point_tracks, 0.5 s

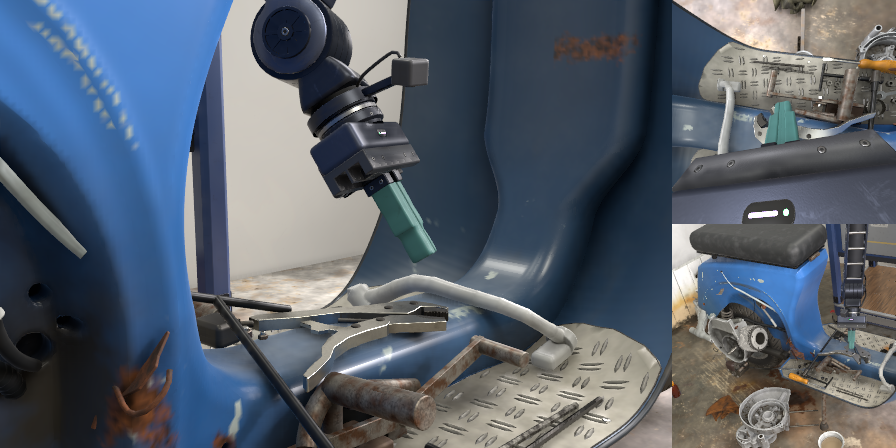R 76 21 593, 48 87 -12, -47 14 -87, 0. Camera 523, -1 -99 -17
0: (354.3, 133.9, 0.607)
1: (422.0, 243.6, 0.601)
2: (414.2, 247.4, 0.584)

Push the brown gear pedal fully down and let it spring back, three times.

0: (433.1, 197.6, 0.602)
1: (502.4, 308.5, 0.597)
2: (496.6, 314.6, 0.578)
